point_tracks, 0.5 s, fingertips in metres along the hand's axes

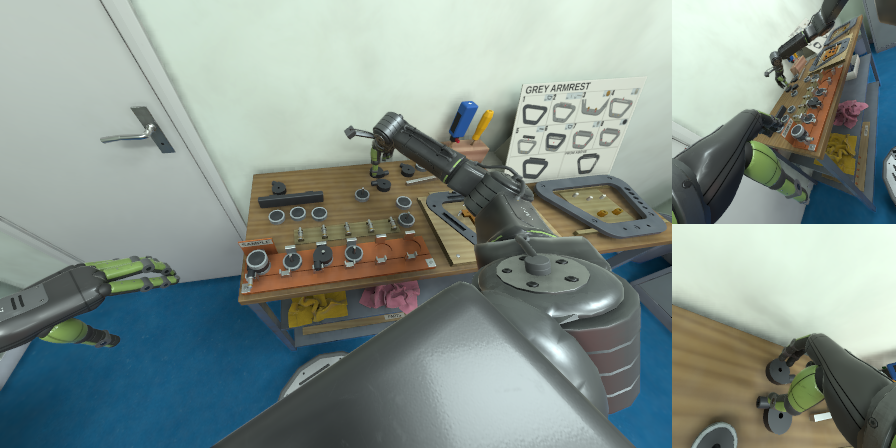R 138 -202 790, 0 62 78, 15 -77 62, 52, tips 15 13 124, 24 81 125, 6 80 125, -10 41 66, -22 40 59. L -304 131 350, 20 40 89, -61 77 -21, 96, tips 15 12 123, 21 -106 124, 4 -106 125, -13 -107 122, -28 -104 102. Base. Head -30 52. Camera 553, 0 -61 -79
0: (379.1, 133.9, 0.696)
1: (373.5, 172.2, 0.768)
2: (374.5, 159.6, 0.812)
3 thumb: (0.015, 0.013, 0.124)
4 index: (0.024, 0.081, 0.125)
5 middle: (0.006, 0.080, 0.125)
6 ring: (-0.010, 0.041, 0.066)
7 little: (-0.022, 0.040, 0.059)
10: (31.8, 299.5, 0.243)
11: (109.9, 339.5, 0.338)
12: (168.5, 276.7, 0.362)
13 thumb: (0.015, 0.012, 0.123)
14 index: (0.021, -0.106, 0.124)
15 middle: (0.004, -0.106, 0.125)
16 ring: (-0.013, -0.107, 0.122)
17 little: (-0.028, -0.104, 0.102)
base: (0.000, 0.000, 0.000)
head: (-0.524, 0.909)

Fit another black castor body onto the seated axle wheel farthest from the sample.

0: (381.2, 132.0, 0.715)
1: (374.7, 169.3, 0.788)
2: (377.6, 157.3, 0.831)
4 index: (0.024, 0.080, 0.125)
6 ring: (-0.010, 0.040, 0.065)
7 little: (-0.021, 0.040, 0.059)
10: (31.6, 299.7, 0.243)
11: (109.9, 339.7, 0.338)
12: (168.4, 276.8, 0.362)
